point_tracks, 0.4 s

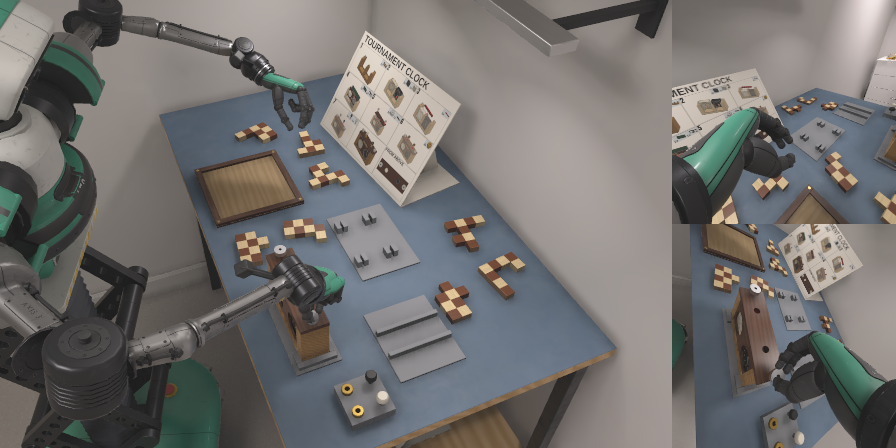R -44 164 1172, -1 75 66, 32 -63 71, 10, tips 16 33 124, 23 58 124, 6 58 124, -10 43 56, -22 42 51. L -98 -244 1523, 19 98 11, -97 16 20, 14, tips 15 -32 124, 24 -61 126, 7 -61 125, -10 -40 66, -22 -39 59. Base. Camera 1096, 0 -71 -70
0: (310.6, 265.6, 1.092)
1: (308.7, 316.6, 1.161)
2: (314.3, 304.8, 1.183)
3: (0.016, 0.033, 0.124)
4: (0.023, 0.058, 0.124)
5: (0.006, 0.058, 0.124)
6: (-0.010, 0.043, 0.056)
7: (-0.022, 0.042, 0.051)
10: (285.1, 73.6, 1.510)
11: (288.0, 124.3, 1.527)
12: (301.3, 121.7, 1.520)
13: (0.015, -0.032, 0.124)
14: (0.024, -0.061, 0.126)
15: (0.007, -0.061, 0.125)
16: (-0.010, -0.040, 0.066)
17: (-0.022, -0.039, 0.059)
base: (0.000, 0.000, 0.000)

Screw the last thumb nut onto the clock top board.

0: (312.2, 260.5, 1.104)
1: (309.8, 312.7, 1.168)
2: (313.5, 305.6, 1.183)
3: (0.016, 0.041, 0.121)
4: (0.023, 0.056, 0.123)
5: (0.006, 0.054, 0.123)
6: (-0.010, 0.043, 0.055)
7: (-0.021, 0.041, 0.052)
10: (285.1, 73.6, 1.510)
11: (288.0, 124.3, 1.526)
12: (301.3, 121.7, 1.520)
16: (-0.010, -0.040, 0.065)
17: (-0.021, -0.039, 0.059)
